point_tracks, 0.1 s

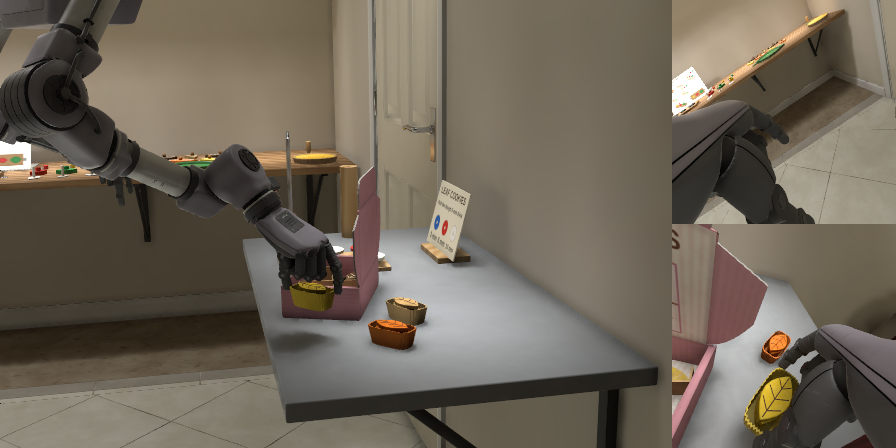R -41 101 1306, 11 93 36, 88 8 -48, 52, tips 16 1 125, 25 91 126, 5 44 68, -12 41 61, -27 38 55. L -549 -75 2067, 12 92 37, 12 35 -93, 55, tips 15 1 125, 25 -94 126, 5 -44 74, -11 -40 66, -27 -38 59. Base. Camera 1247, -3 -98 -21
0: (301.0, 216.4, 1.263)
1: (291.7, 282.1, 1.323)
2: (329.3, 287.2, 1.289)
3: (0.016, 0.001, 0.125)
4: (0.025, 0.091, 0.126)
5: (0.005, 0.044, 0.068)
6: (-0.012, 0.041, 0.061)
7: (-0.027, 0.038, 0.055)
10: (112.7, 149.7, 2.023)
11: (121.2, 198.7, 2.033)
12: (124.9, 189.4, 2.102)
13: (0.015, 0.001, 0.125)
14: (0.025, -0.094, 0.126)
15: (0.005, -0.044, 0.074)
16: (-0.011, -0.040, 0.066)
17: (-0.027, -0.038, 0.059)
base: (0.000, 0.000, 0.000)

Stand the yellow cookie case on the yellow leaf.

0: (297.2, 211.2, 1.269)
1: (293.4, 277.5, 1.325)
2: (321.8, 281.5, 1.296)
3: (0.016, 0.007, 0.125)
4: (0.024, 0.086, 0.126)
6: (-0.011, 0.041, 0.061)
7: (-0.027, 0.038, 0.054)
10: (112.7, 149.7, 2.023)
11: (121.2, 198.7, 2.033)
12: (124.8, 189.4, 2.102)
14: (0.025, -0.093, 0.126)
16: (-0.011, -0.040, 0.065)
17: (-0.027, -0.038, 0.060)
